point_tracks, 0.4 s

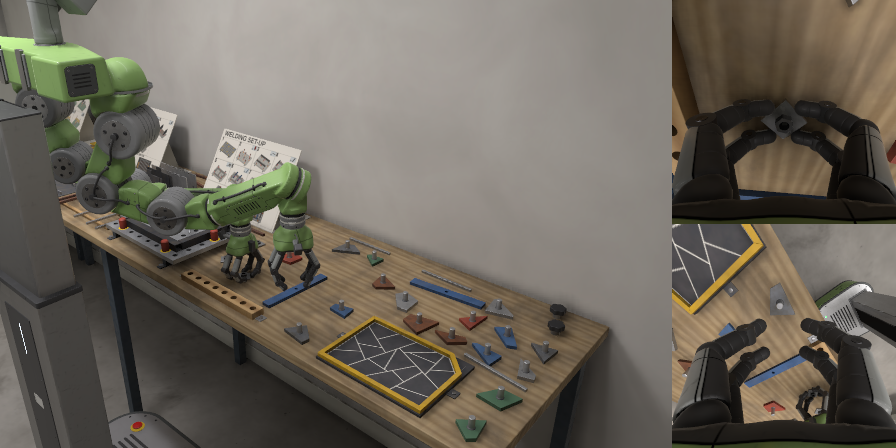R -102 137 1444, -1 91 41, -97 9 -22, 37, tips 19 -27 147, 18 27 147, -18 26 146, -18 -26 146. L -272 162 1767, 0 91 41, 60 -33 73, 19, tips 19 18 131, 18 -17 131, -18 -16 131, -18 16 131. Base. Camera 873, 0 -91 -41
0: (292.0, 234.7, 1.394)
1: (304.6, 278.1, 1.450)
2: (281.4, 280.7, 1.437)
3: (0.019, -0.027, 0.147)
4: (0.018, 0.027, 0.147)
5: (-0.018, 0.026, 0.146)
6: (-0.018, -0.026, 0.146)
10: (240.7, 241.1, 1.718)
11: (248.0, 274.8, 1.782)
12: (238.6, 280.0, 1.753)
13: (0.019, 0.018, 0.131)
14: (0.018, -0.017, 0.131)
15: (-0.018, -0.016, 0.131)
16: (-0.018, 0.016, 0.131)
base: (0.000, 0.000, 0.000)

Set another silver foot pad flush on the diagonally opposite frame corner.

0: (292.1, 234.8, 1.394)
1: (304.7, 278.1, 1.450)
2: (281.5, 280.7, 1.437)
3: (0.019, -0.026, 0.146)
4: (0.018, 0.026, 0.146)
6: (-0.018, -0.025, 0.146)
10: (240.5, 240.1, 1.717)
11: (245.9, 274.9, 1.775)
12: (240.2, 278.1, 1.758)
13: (0.019, 0.010, 0.127)
14: (0.018, -0.003, 0.124)
15: (-0.018, -0.003, 0.124)
16: (-0.018, 0.003, 0.124)
